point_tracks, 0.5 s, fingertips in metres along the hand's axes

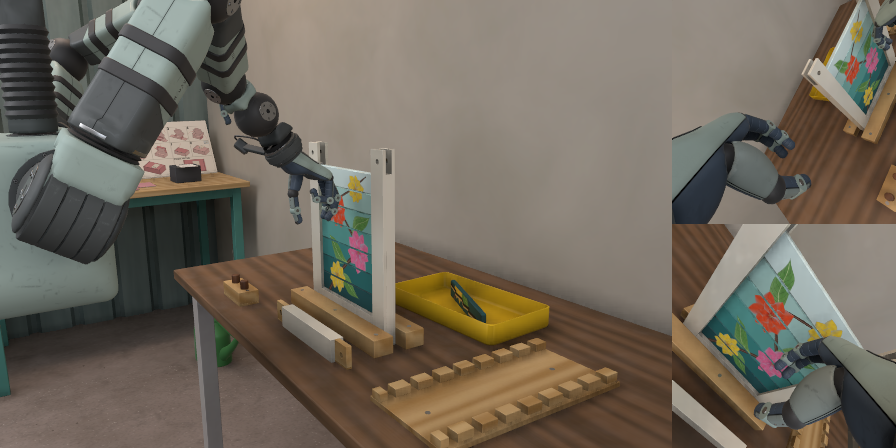R -41 -15 1013, 4 98 20, 87 -13 48, 40, tips 12 13 105, 20 66 106, 5 66 106, -8 34 55. L -204 -219 1219, 1 98 21, -99 5 -16, 30, tips 13 -18 104, 20 -61 105, 5 -61 105, -8 -34 55. Base. Camera 422, -3 -98 -21
0: (308.1, 144.8, 0.989)
1: (295.8, 216.4, 0.998)
2: (326.5, 212.2, 1.027)
3 thumb: (0.012, 0.013, 0.105)
4 index: (0.020, 0.066, 0.106)
5 middle: (0.005, 0.066, 0.106)
6 ring: (-0.008, 0.034, 0.055)
10: (235.1, 58.8, 1.195)
11: (225.6, 118.4, 1.215)
12: (249.9, 118.0, 1.223)
13 thumb: (0.013, -0.018, 0.104)
14 index: (0.020, -0.061, 0.105)
15 middle: (0.005, -0.061, 0.105)
16 ring: (-0.008, -0.034, 0.055)
base: (0.000, 0.000, 0.000)

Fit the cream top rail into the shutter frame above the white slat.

0: (305.7, 211.2, 0.992)
1: (293.2, 281.7, 1.003)
2: (323.7, 275.6, 1.032)
4 index: (0.020, 0.066, 0.105)
10: (234.6, 58.6, 1.194)
11: (225.2, 118.2, 1.215)
12: (249.5, 117.8, 1.223)
13 thumb: (0.013, -0.017, 0.104)
16 ring: (-0.008, -0.034, 0.056)
